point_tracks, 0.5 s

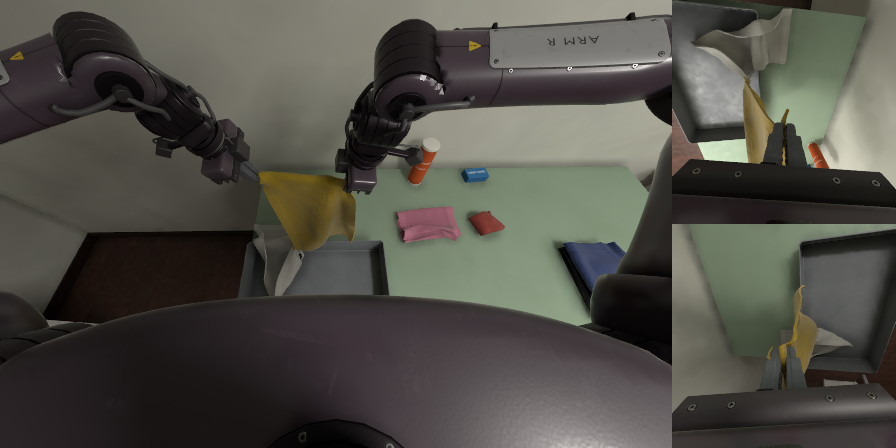R 29 -91 516, -17 27 95, 1 96 -27, 5. L -192 -113 520, 24 26 94, -1 -96 27, 3. Base. Head 0 62. Camera 850, 0 -47 -88
0: (362.6, 154.3, 0.403)
1: (347.4, 178.6, 0.520)
2: (347.6, 188.6, 0.513)
10: (213.5, 143.9, 0.408)
11: (252.8, 169.7, 0.523)
12: (251.9, 178.7, 0.517)
base: (0.000, 0.000, 0.000)
head: (0.001, 1.082)

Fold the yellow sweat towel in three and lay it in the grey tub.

0: (369.8, 169.2, 0.425)
1: (354.3, 190.7, 0.541)
2: (354.6, 198.7, 0.535)
10: (231.6, 156.5, 0.435)
11: (264.3, 179.9, 0.550)
12: (263.7, 187.3, 0.544)
